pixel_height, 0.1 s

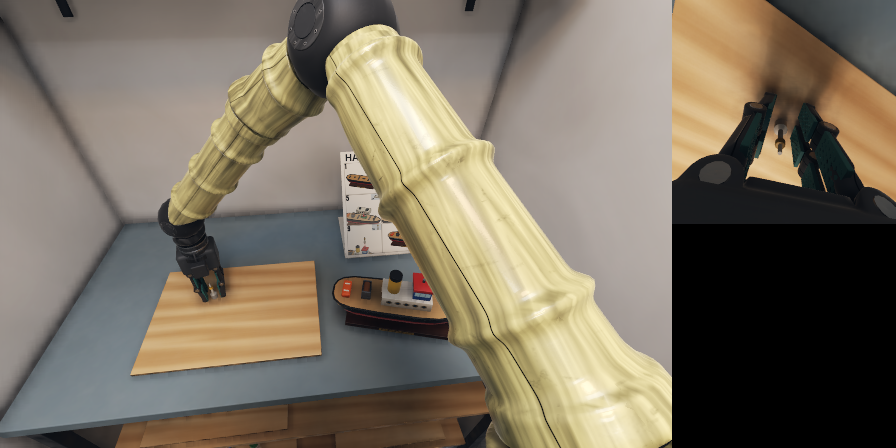R -314 630 490, 1 100 0, 94 -1 35, 30. Camera 661, 0 65 76, 100 0 0

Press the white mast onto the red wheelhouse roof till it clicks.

R211287032
